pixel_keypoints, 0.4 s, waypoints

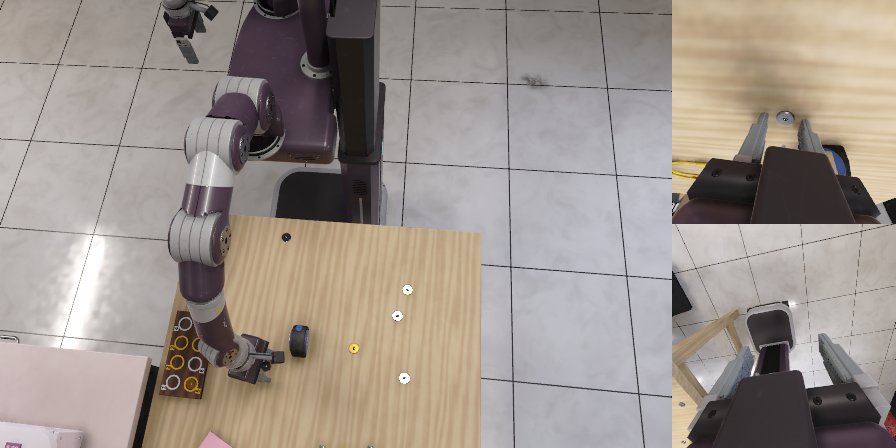R -376 -485 1402, 7 37 93, 10 -93 36, 94. L -161 334 1221, 32 41 85, 28 -90 33, 44. Base. Camera 1260, -7 -37 -93

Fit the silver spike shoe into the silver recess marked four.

R345181500 L407695500434697497429723504 B500500500
